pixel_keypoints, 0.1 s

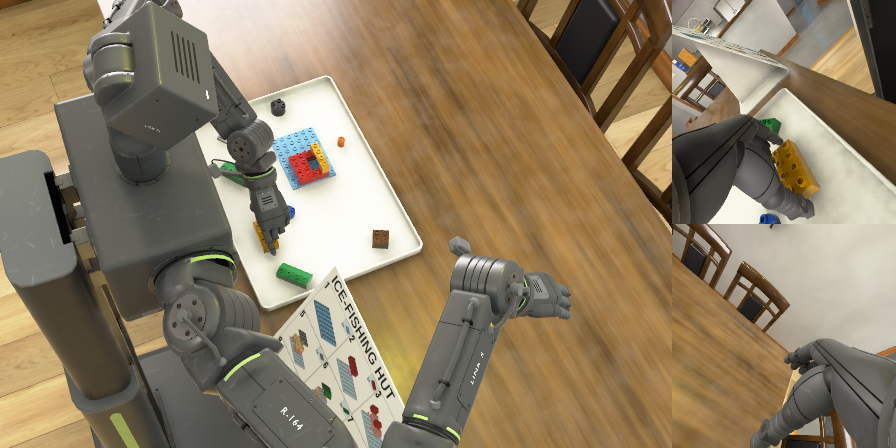R 261 118 1295, -4 48 88, 93 -30 20, 81, tips 13 -10 103, 18 89 104, 3 90 105, -11 90 102, -24 88 86. L -137 17 1806, -3 48 88, -37 -82 44, 50, tips 13 3 104, 12 -83 106, 5 -37 62, -8 -34 56, -18 -32 50. Base. Camera 2377, 3 -48 -88

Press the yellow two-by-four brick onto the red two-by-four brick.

R703568500 L427464501423490500434530501t500495500i500503500m500500500r500500500l500500500 B500500500
